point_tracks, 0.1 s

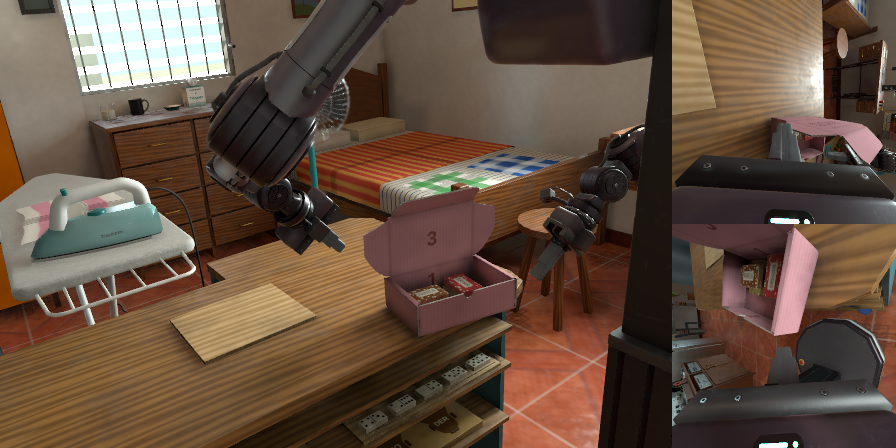R 389 93 1028, -58 81 4, 60 39 70, 0. L 2 39 1026, 55 47 69, 65 -76 0, 0. Base. Camera 553, -9 -93 -35
0: (574.9, 220.8, 1.023)
1: (535.8, 269.9, 1.021)
2: (539.2, 273.3, 1.035)
10: (298.5, 213.1, 0.943)
11: (339.5, 239.4, 1.026)
12: (332.7, 247.3, 1.026)
base: (0.000, 0.000, 0.000)

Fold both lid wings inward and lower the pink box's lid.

0: (563.9, 237.7, 1.006)
1: (524.1, 287.6, 1.004)
2: (527.8, 290.9, 1.018)
10: (298.5, 213.1, 0.944)
11: (339.5, 239.4, 1.026)
12: (332.7, 247.3, 1.026)
